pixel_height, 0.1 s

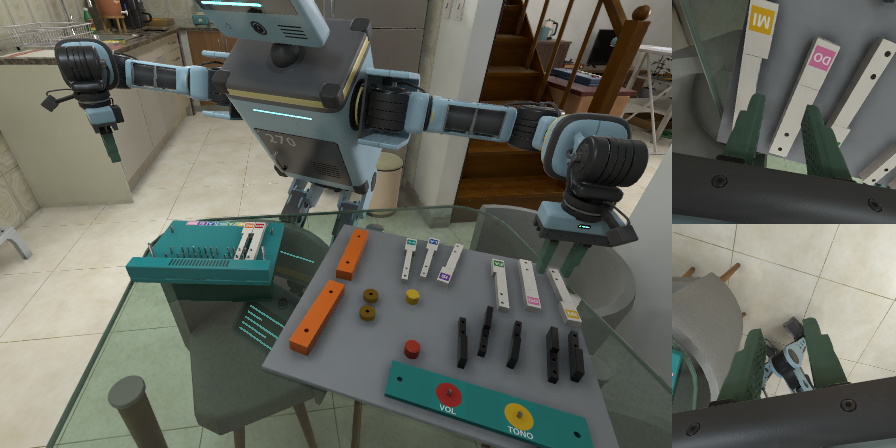R -547 343 816, 0 100 1, -61 0 79, 32. L 406 403 481, -1 100 1, -98 -1 21, 32. Base. Camera 479, 1 55 83, 100 -2 0

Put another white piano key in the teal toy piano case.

R113153136 L566275062500501500500 B500500500
